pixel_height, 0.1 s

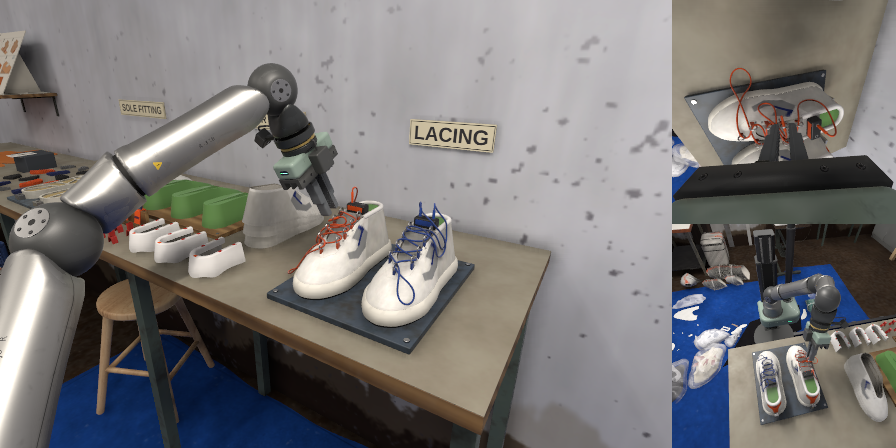R -16 234 699, 37 91 19, 52 -37 77, 12. Base. Camera 374, 0 36 93, 100 0 0

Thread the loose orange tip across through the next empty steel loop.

R326206138498501497500 B500500500
